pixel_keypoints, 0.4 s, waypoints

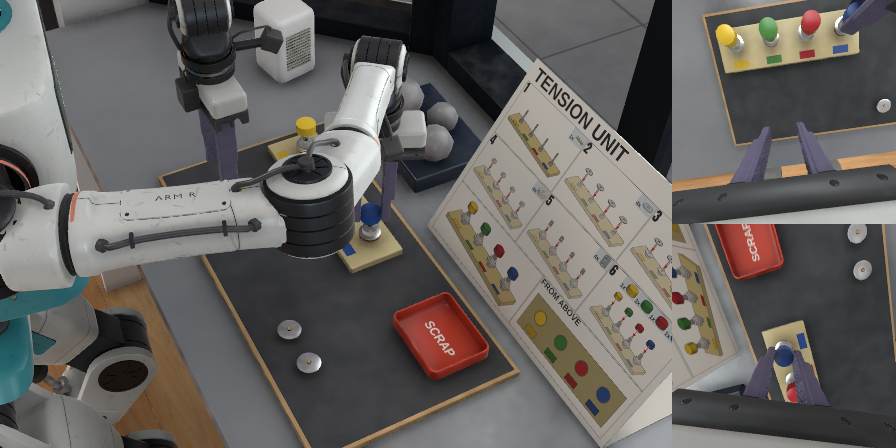R 49 -19 1360, -1 68 73, -100 2 -3, 29. L -161 -84 1360, 0 68 73, 46 65 -61, 42. Base. Camera 1066, 1 -68 -73

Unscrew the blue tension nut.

R538385500543464509526493491 L378312500394431500377391500 B500500500
